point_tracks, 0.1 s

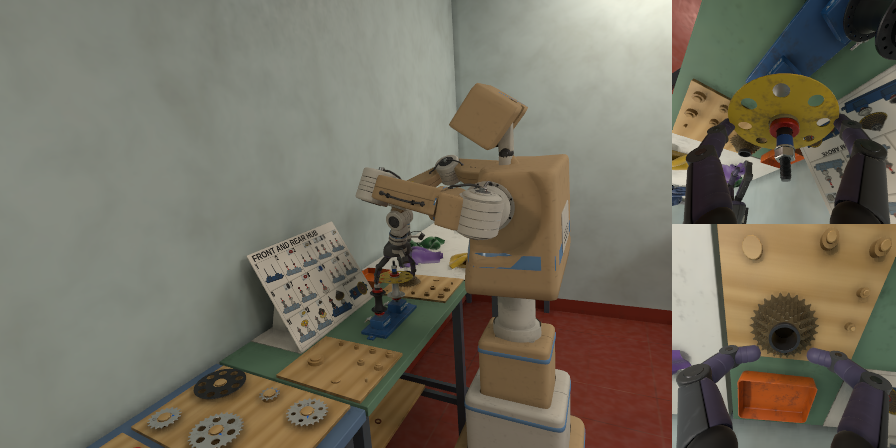R 289 171 1705, 11 97 20, -46 23 -86, 48, tips 0 -33 130, 0 32 130. L 204 180 1427, 1 85 53, -97 14 -19, 115, tips 0 66 147, 0 -66 147. Base. Camera 1426, -11 -97 -20
0: (402.7, 236.3, 1.682)
1: (407.4, 261.9, 1.735)
2: (402.1, 267.0, 1.676)
3: (0.000, -0.033, 0.130)
4: (0.000, 0.032, 0.130)
10: (396.2, 246.6, 1.364)
11: (375.3, 278.0, 1.414)
12: (412.2, 271.8, 1.440)
13: (0.000, 0.066, 0.147)
14: (0.000, -0.066, 0.147)
base: (0.000, 0.000, 0.000)

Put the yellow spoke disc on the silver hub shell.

0: (402.6, 236.3, 1.682)
1: (407.4, 261.9, 1.735)
2: (402.1, 267.0, 1.676)
3: (0.000, -0.032, 0.131)
10: (396.2, 247.6, 1.365)
11: (377.4, 278.7, 1.417)
12: (410.2, 273.1, 1.440)
13: (0.000, 0.060, 0.148)
14: (0.000, -0.056, 0.149)
